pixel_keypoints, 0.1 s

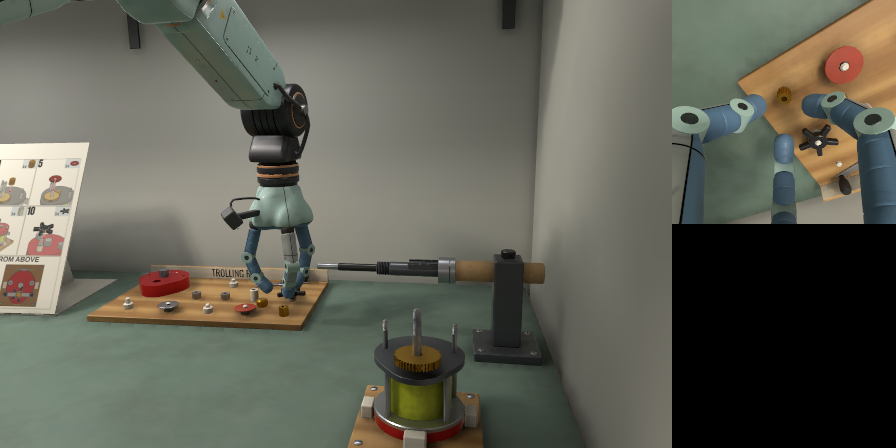R -77 88 828, 3 98 21, -34 -19 92, 33, tips 0 -24 147, 21 12 147, -22 12 147. Base. Camera 309, -3 -98 -20

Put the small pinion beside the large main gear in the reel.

R443472501451597506444584496t500502499i496497498m503498499
